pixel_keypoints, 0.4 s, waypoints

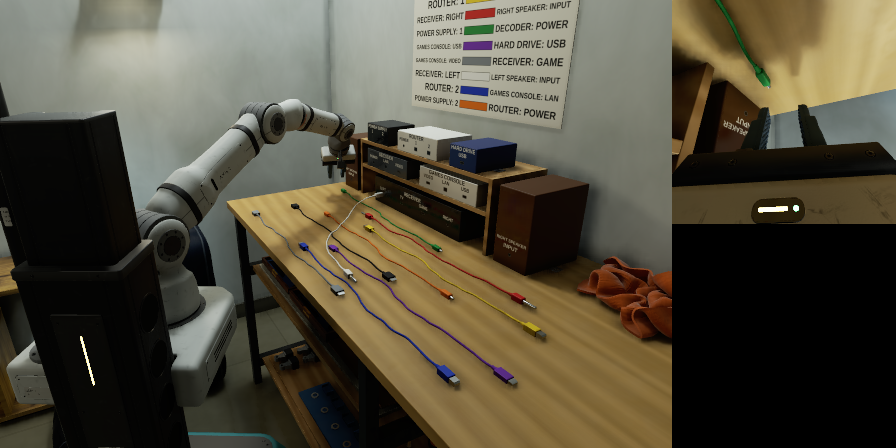R 0 -178 1630, -7 56 82, -99 9 -14, 34. Base. Camera 491, -3 -93 -36

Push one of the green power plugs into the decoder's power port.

R502389502506423502492425501 B500500500
